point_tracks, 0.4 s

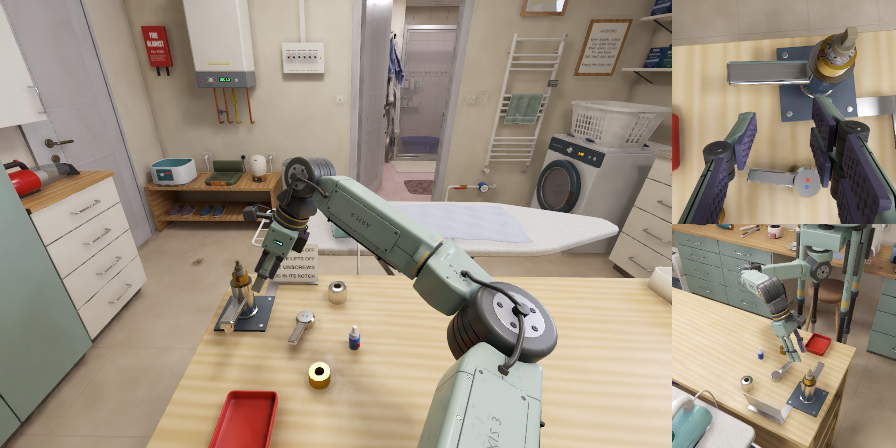R -153 109 647, -44 78 44, 10 -44 89, 44. Camera 546, 0 -89 -45
0: (283.1, 230.9, 0.595)
1: (257.0, 284.6, 0.619)
2: (266.4, 266.5, 0.676)

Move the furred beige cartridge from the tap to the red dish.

0: (271.4, 206.9, 0.631)
1: (237.5, 254.1, 0.647)
2: (246.1, 239.0, 0.704)
